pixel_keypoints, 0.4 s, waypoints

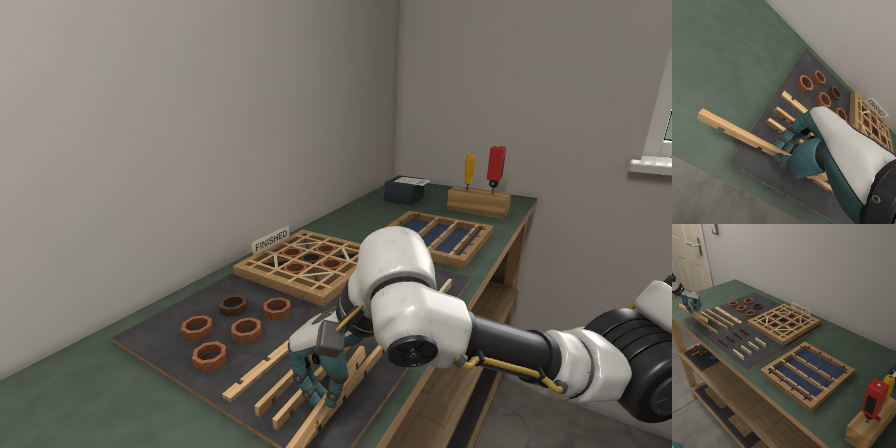R -16 225 518, 9 94 32, -84 -10 53, 4, tips 14 38 124, 21 56 125, 5 58 126, -10 40 66, -21 39 60. Base. Camera 469, -2 -93 -36

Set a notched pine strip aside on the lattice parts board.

R520603598534718590522712585t502507498i499495499m500498499r500499500l499500500 B500500500
